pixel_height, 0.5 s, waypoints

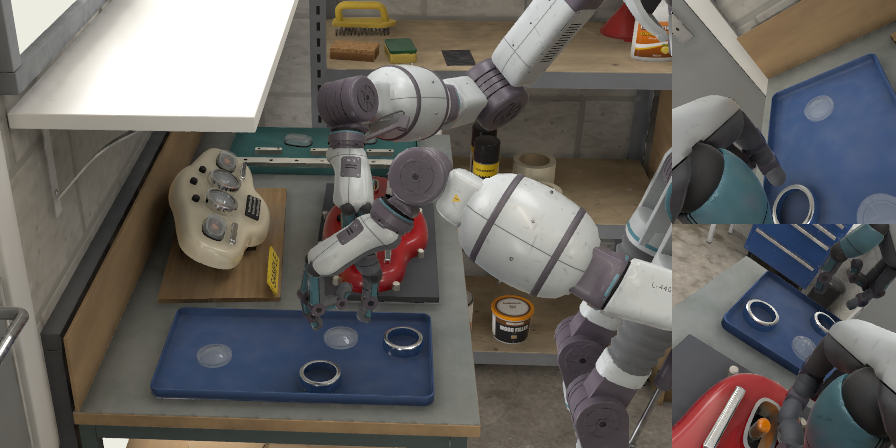R 30 854 1493, 0 100 0, -6 0 -100, 0, tips 23 50 132, 28 63 134, 9 56 79. L -1 822 1230, 1 100 -1, 96 0 28, 33, tips 21 -21 153, 22 -94 155, 8 -54 93. Base. Camera 925, 0 48 88, 100 1 0

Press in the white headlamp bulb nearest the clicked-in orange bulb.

R357236075500500500500t502505496i502497497m500501497 L339314102500500500499t500500500i500500500m500500500 B500500500
